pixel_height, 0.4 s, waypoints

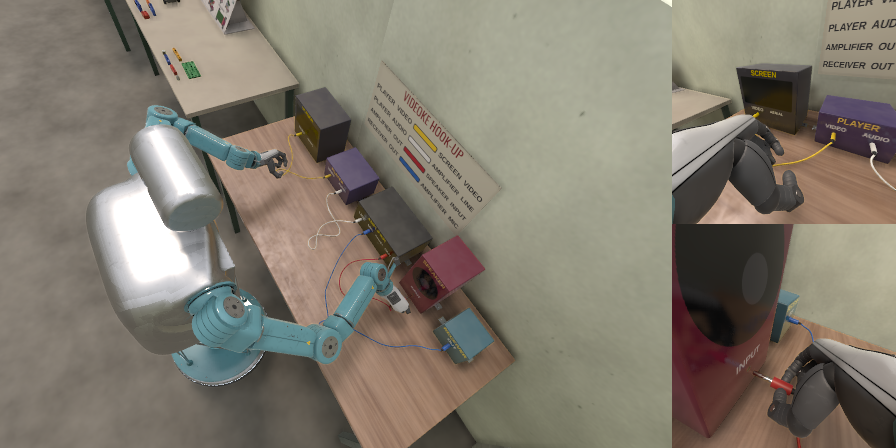R 390 1160 360, 38 90 23, 51 0 -86, 3, tips 19 33 106, 18 57 108, 6 45 63. L -66 1080 852, 63 77 -15, -24 0 -97, 16, tips 17 -25 106, 17 -68 108, 7 -44 74. Base. Camera 1196, 11 86 50, 99 -13 0

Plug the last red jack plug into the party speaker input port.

R401301036499500501497t500503499i501494496m500500500 L284170116500500500501t501499501i500500500m500500500 B500500500
